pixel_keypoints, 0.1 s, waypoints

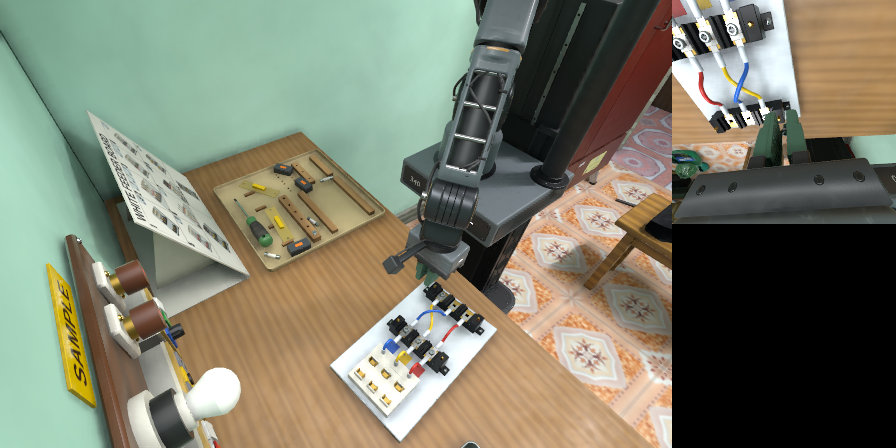R 179 96 724, -1 69 73, -66 -55 51, 10. Base. Camera 1484, 0 -70 -72

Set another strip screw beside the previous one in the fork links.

R636537467624603472613591469 B500500500
